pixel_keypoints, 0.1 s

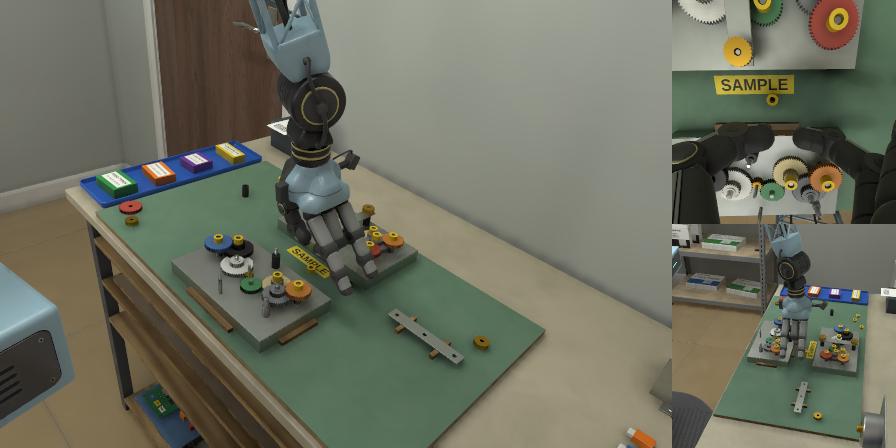R -42 39 880, -2 80 60, 65 46 -60, 17, tips 0 -21 158, 30 117 164, 0 18 160, -30 121 160. Camera 596, 10 -84 -54

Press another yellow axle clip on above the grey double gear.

R476461536471537532482549537t500501500i500505496m500500500r500503497
